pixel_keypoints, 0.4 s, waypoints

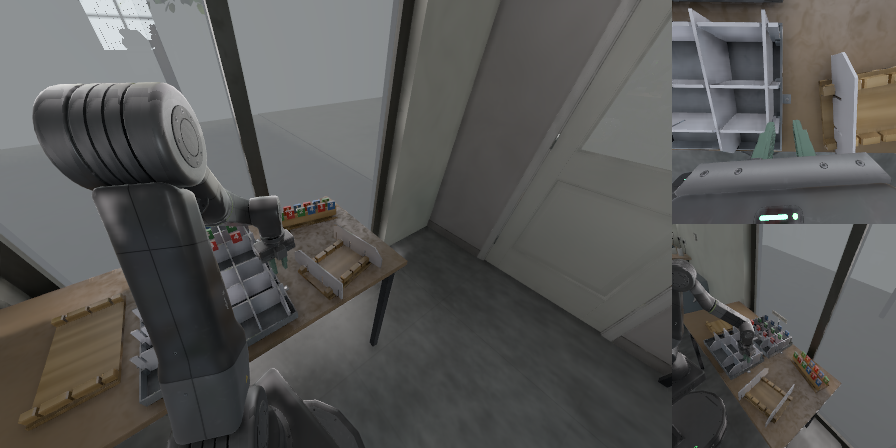R -184 142 734, -1 79 62, 77 -39 51, 25. Base. Head -49 38. Camera 702, 0 -78 -62

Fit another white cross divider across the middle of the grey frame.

R481499586478544579487535578 B500500500
